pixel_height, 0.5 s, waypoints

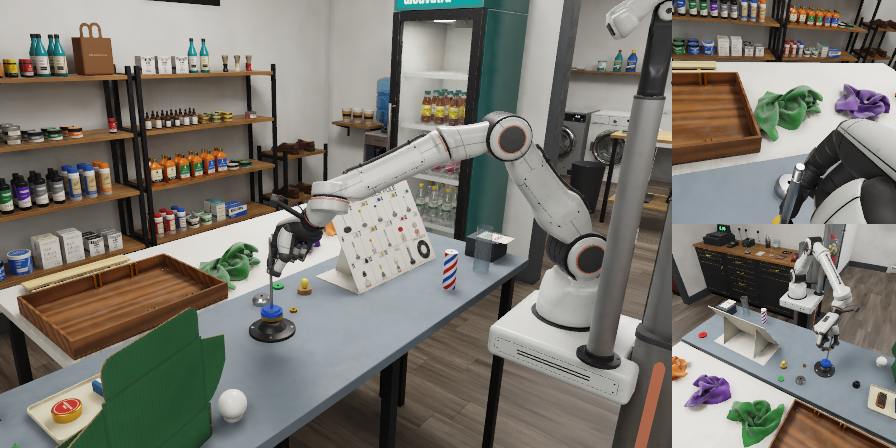R -160 546 1243, -40 91 -10, -21 2 98, 6, tips 27 47 155, 25 83 156, 9 64 89, -15 61 79, -31 59 72. Base. Camera 714, 0 32 95, 100 -1 0

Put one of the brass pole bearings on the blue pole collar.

R271306070500500498494t502532482i506473484m500500499r500500500l501500500 B500500500
